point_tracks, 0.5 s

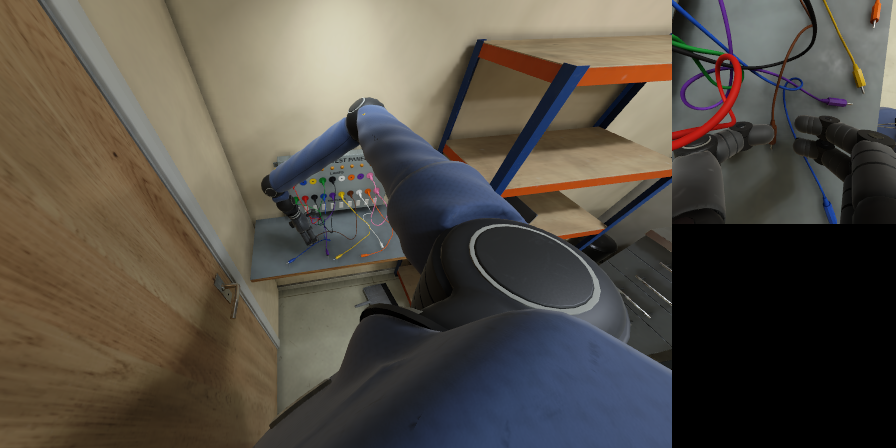R -116 63 1124, 35 57 74, 30 68 -67, 23, tips 0 -23 159, 15 22 160, -15 22 160. Base. Head -44 46. Camera 912, 0 -69 -73
0: (300.8, 221.7, 1.036)
1: (311.0, 232.5, 1.139)
2: (312.9, 238.6, 1.110)
3: (0.000, -0.023, 0.159)
4: (0.015, 0.022, 0.160)
5: (-0.015, 0.022, 0.160)
base: (0.000, 0.000, 0.000)
head: (-0.772, 0.809)

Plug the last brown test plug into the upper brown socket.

0: (300.5, 220.0, 1.047)
1: (310.6, 230.7, 1.151)
2: (312.5, 236.7, 1.123)
4: (0.015, 0.021, 0.160)
5: (-0.015, 0.023, 0.160)
